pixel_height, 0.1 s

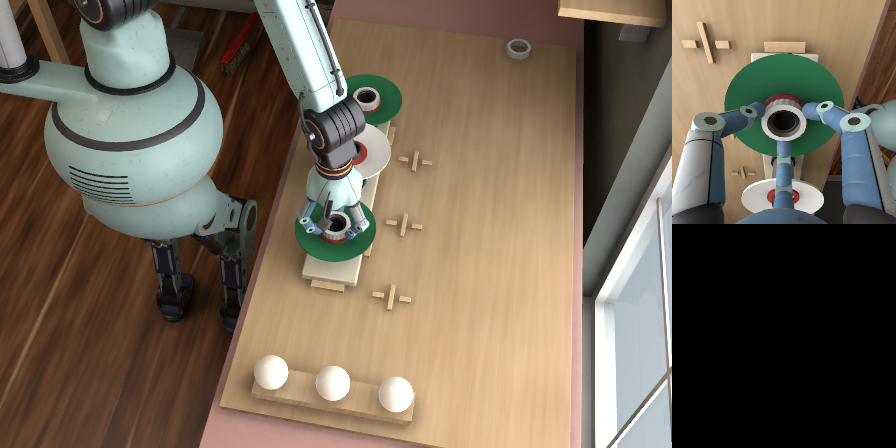R -9 1081 785, 1 100 0, -76 1 65, 49, tips 0 -32 146, 28 16 146, -28 16 146. Base. Camera 1187, -1 81 59, 100 1 0

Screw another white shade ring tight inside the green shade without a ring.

R334221106500482500506t500496500i504502500m497502500
